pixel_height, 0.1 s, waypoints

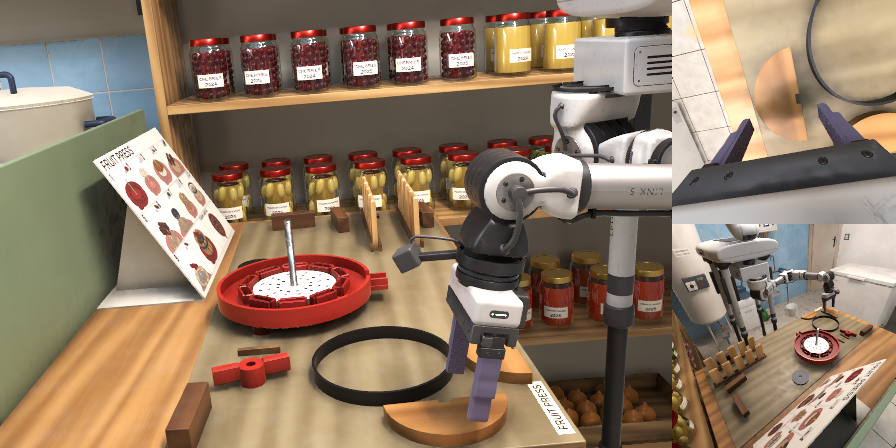R 113 375 645, -19 98 -1, -5 0 100, 90. Base. Camera 432, -2 27 96, 100 8 0

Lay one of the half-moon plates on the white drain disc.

R469407031500500501500 B500500500
